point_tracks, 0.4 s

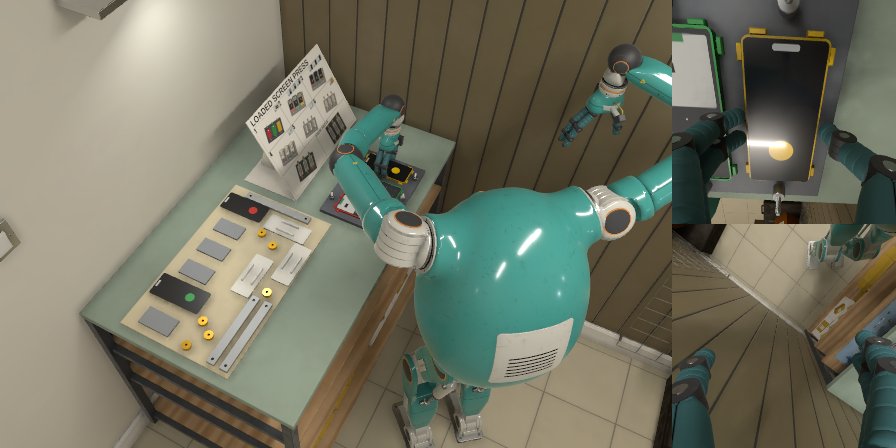R 662 -233 1594, 0 62 79, -97 18 -15, 126, tips 0 -75 146, 12 74 147, -12 74 147. L 165 -192 1959, 0 63 78, 47 -69 56, 68, tips 0 41 145, 12 -44 146, -12 -44 147. Base. Camera 2262, 0 -62 -79
0: (606.0, 97.5, 1.500)
1: (615.3, 128.9, 1.605)
2: (564.0, 138.0, 1.584)
3: (0.000, -0.075, 0.146)
4: (0.012, 0.074, 0.147)
5: (-0.012, 0.074, 0.147)
10: (389.2, 135.1, 1.866)
11: (392.5, 154.3, 1.983)
12: (380.9, 171.8, 1.934)
13: (0.000, 0.041, 0.145)
14: (0.012, -0.044, 0.146)
15: (-0.012, -0.044, 0.147)
base: (0.000, 0.000, 0.000)

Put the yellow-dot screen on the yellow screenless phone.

0: (606.1, 97.4, 1.500)
1: (615.4, 128.9, 1.605)
2: (564.2, 138.0, 1.584)
10: (389.4, 133.1, 1.859)
11: (392.1, 153.4, 1.974)
12: (381.7, 169.1, 1.931)
13: (0.000, 0.035, 0.145)
14: (0.012, -0.035, 0.146)
15: (-0.012, -0.036, 0.147)
